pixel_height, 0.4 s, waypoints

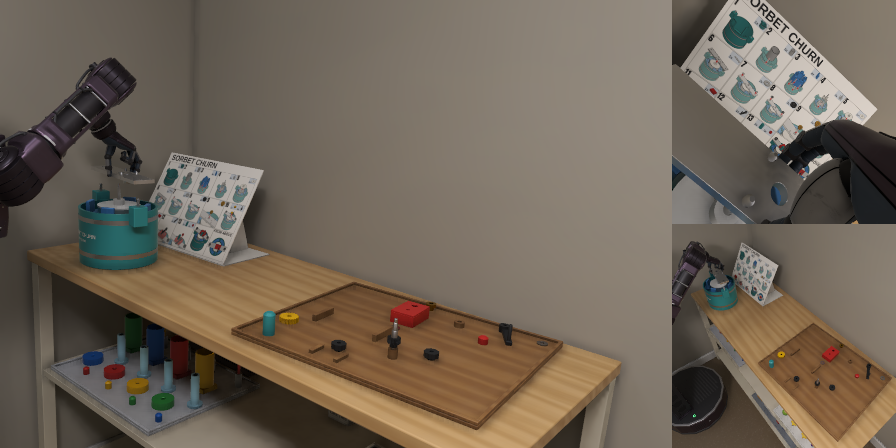R -569 296 1748, 0 100 -2, 74 1 67, 51, tips 13 7 105, 20 71 105, 5 71 105, -8 36 47, -18 35 43. Base. Camera 547, 2 22 97, 100 -7 0

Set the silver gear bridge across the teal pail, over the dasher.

R117176238501501500485t504547483i498474495m499475493r500500500l500500500 B500500500
